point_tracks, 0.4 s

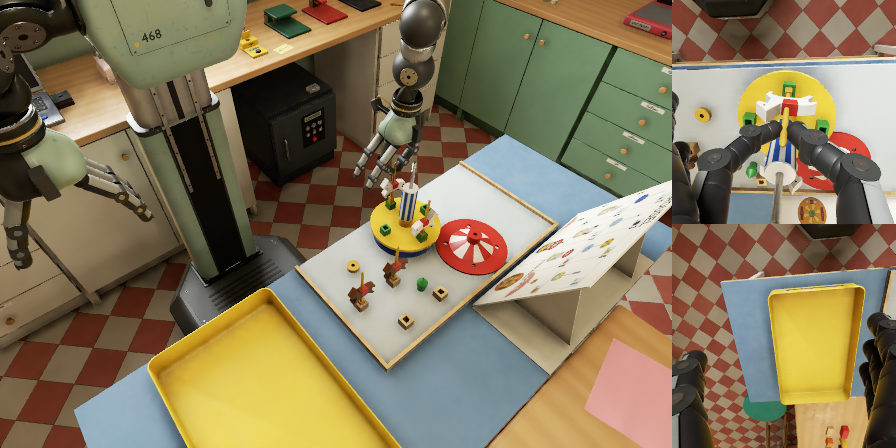R -331 6 550, 1 65 76, 78 -48 40, 126, tips 0 -75 145, 23 74 147, 0 74 147, -23 74 147. L 132 -128 944, -4 68 74, 85 -37 38, 2, tips 0 11 145, 23 -87 140, 0 -9 147, -23 -87 140. Base. Camera 811, -2 -65 -76
0: (30.1, 156.5, 0.459)
1: (21.3, 256.2, 0.521)
2: (136.0, 201.9, 0.579)
3: (0.000, -0.075, 0.145)
4: (0.023, 0.074, 0.147)
5: (0.000, 0.074, 0.147)
6: (-0.023, 0.074, 0.147)
10: (402.5, 120.1, 0.856)
11: (397.9, 164.4, 0.948)
12: (390.2, 167.5, 0.940)
13: (0.000, 0.011, 0.145)
14: (0.023, -0.087, 0.140)
15: (0.000, -0.009, 0.147)
16: (-0.023, -0.087, 0.140)
base: (0.000, 0.000, 0.000)

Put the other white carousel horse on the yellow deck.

0: (30.0, 156.5, 0.459)
1: (21.4, 256.1, 0.521)
2: (136.1, 201.8, 0.579)
10: (402.1, 124.0, 0.863)
11: (397.2, 167.8, 0.955)
12: (390.2, 170.6, 0.947)
13: (0.000, 0.006, 0.144)
14: (0.023, -0.087, 0.141)
15: (0.000, -0.001, 0.143)
16: (-0.023, -0.088, 0.140)
